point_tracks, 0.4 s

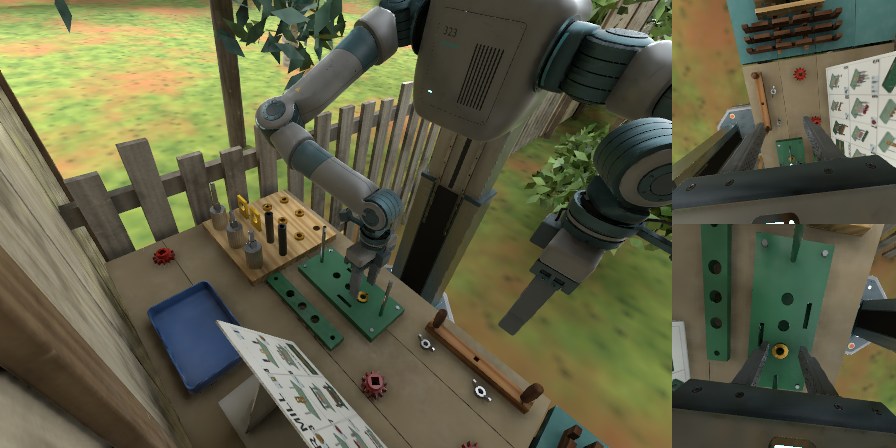R 70 163 811, -9 75 66, 73 -40 55, 55. L 286 132 478, -9 74 66, -73 40 -55, 70. Base. Camera 683, 9 -75 -66
0: (369.1, 254.1, 0.732)
1: (351.7, 292.8, 0.790)
2: (371.4, 278.3, 0.831)
10: (565.6, 255.9, 0.399)
11: (507.8, 325.3, 0.454)
12: (531.6, 293.0, 0.503)
base: (0.000, 0.000, 0.000)

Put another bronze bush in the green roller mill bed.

0: (352.8, 222.0, 0.800)
1: (337.9, 259.8, 0.858)
2: (356.7, 247.8, 0.899)
10: (564.9, 255.2, 0.399)
11: (507.4, 324.7, 0.454)
12: (531.2, 292.4, 0.504)
